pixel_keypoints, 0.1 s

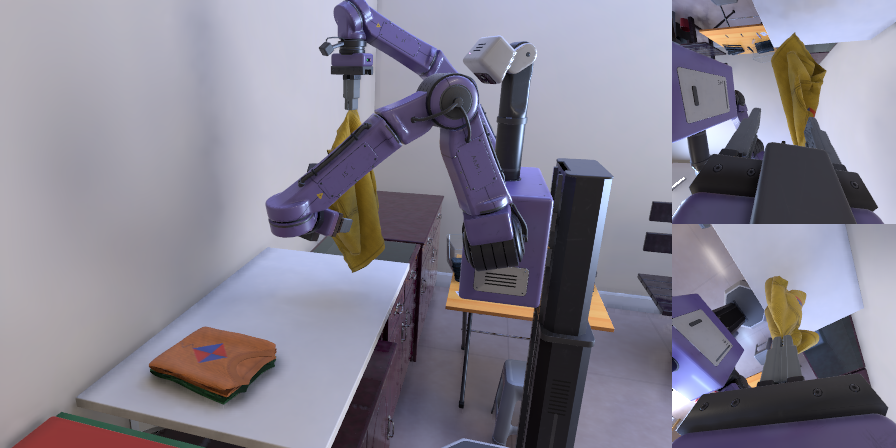R 39 -300 1257, -1 95 30, -82 -18 54, 2. L -9 -9 1074, 34 4 94, -88 -33 34, 64. Base. Camera 610, 0 -95 -30

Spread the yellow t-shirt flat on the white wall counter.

R515247500517322502512321498 L478497530481484524514493529
